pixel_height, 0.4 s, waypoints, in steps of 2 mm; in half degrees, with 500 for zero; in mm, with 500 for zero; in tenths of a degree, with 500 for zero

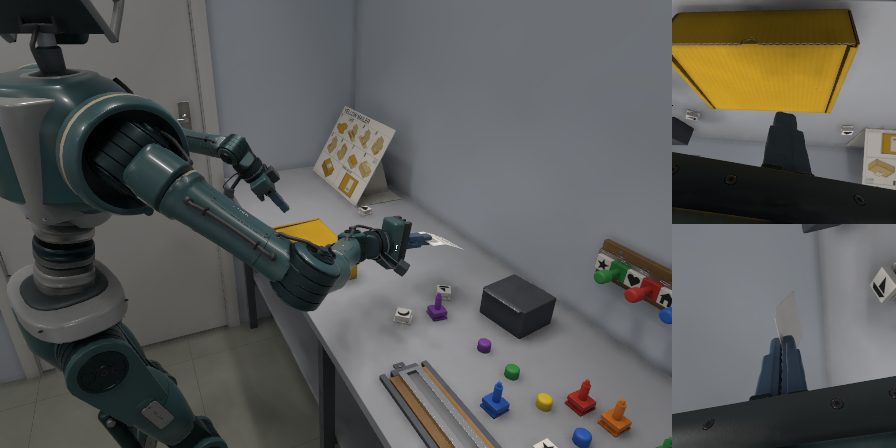R 211 523 978, 84 18 51, -15 98 -10, 0. L -139 526 1168, 55 82 16, -21 -5 98, 0. Base. Camera 1456, 0 44 90, 100 0 0

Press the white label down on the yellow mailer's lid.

R374231472506502481502 L309199471481543505501 B500500500
